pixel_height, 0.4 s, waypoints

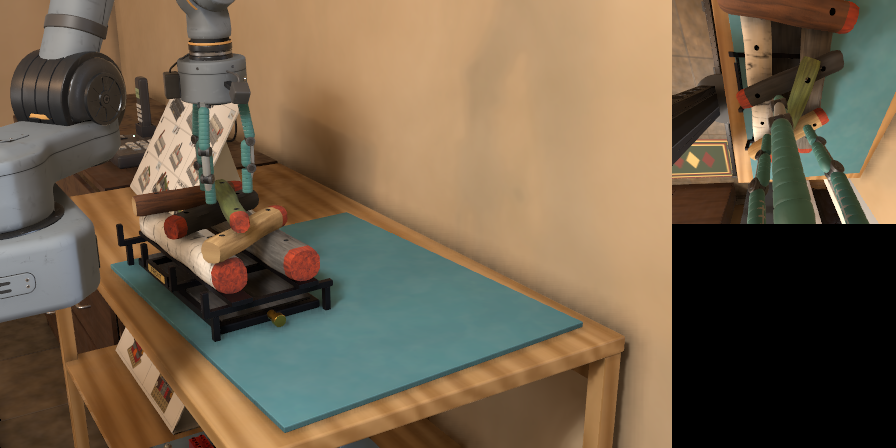R -186 372 1271, 0 100 1, 25 -1 97, 66. Base. Camera 562, -1 32 95, 100 2 0

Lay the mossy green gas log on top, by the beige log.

R197129283499500500540 B500500500
